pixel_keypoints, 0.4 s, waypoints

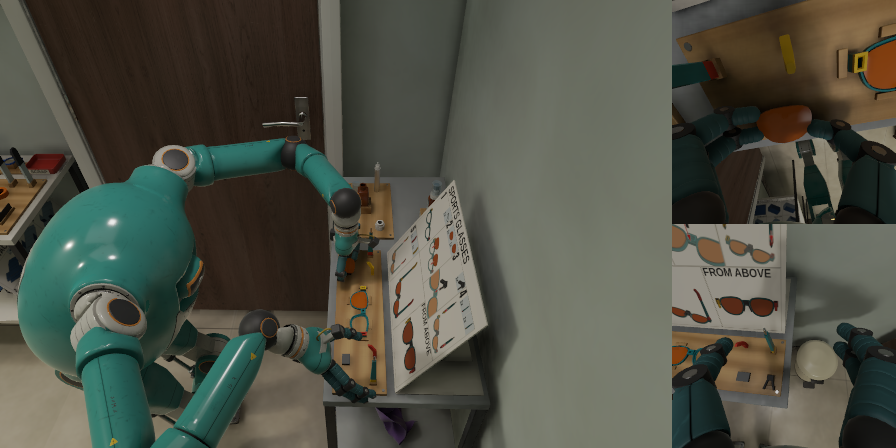R 48 279 967, 78 40 49, 10 69 -72, 115, tips 0 -67 146, 12 65 146, -12 65 147. L 30 118 1316, 3 72 70, -30 67 -68, 43, tips 0 31 129, 12 -31 130, -12 -28 130. Camera 1010, -2 -72 -69

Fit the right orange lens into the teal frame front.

R475683500519662502528758498t500501500i500500500m500500500 L513551427511610435516588429t500497499i500504499m500502500
